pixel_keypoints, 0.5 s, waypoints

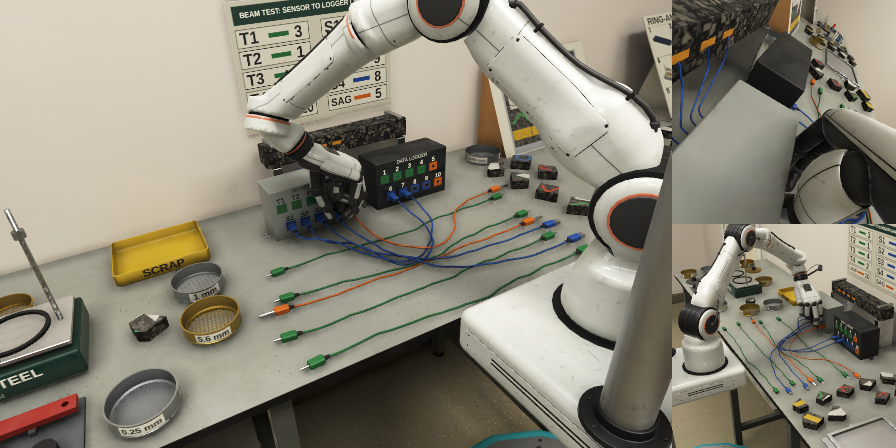R 4 -28 1057, 6 85 52, 94 -22 26, 9, tips 20 51 176, 34 80 178, 10 82 177, -14 60 80, -31 59 73. Base. Camera 539, -9 -87 -49

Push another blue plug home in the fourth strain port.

R497410504496481504503479502t504530489i497486495m499487493r500500500l501499501 B500500500
